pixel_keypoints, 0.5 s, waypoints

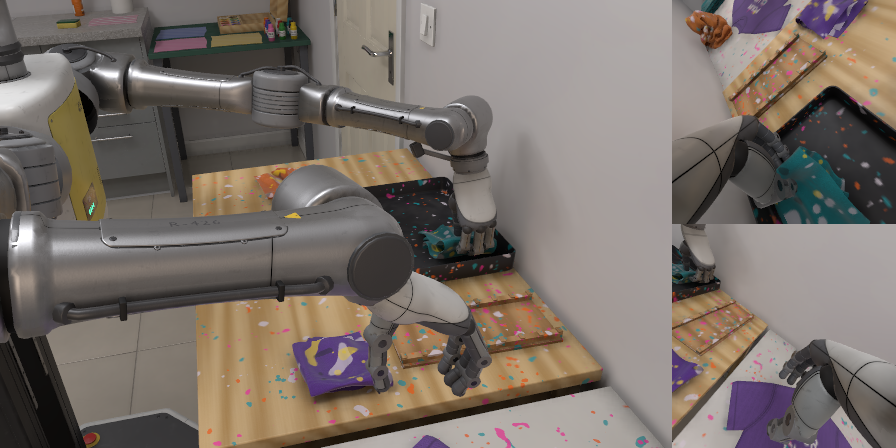R 84 158 619, -4 87 48, 97 -7 21, 59, tips 12 13 134, 25 88 135, 7 88 135, -11 89 131. L 238 28 1106, 4 56 83, -22 -80 55, 20, tips 16 -32 134, 25 -68 135, 6 -68 135, -11 -69 131. Base. Camera 1427, -4 -87 -49

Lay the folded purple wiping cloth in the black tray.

R591580500541728499614713501t500500500i500499500m500500500r500499500 L635445481622494482631523475t499505499i500494500m500494500r500494500 B500500500
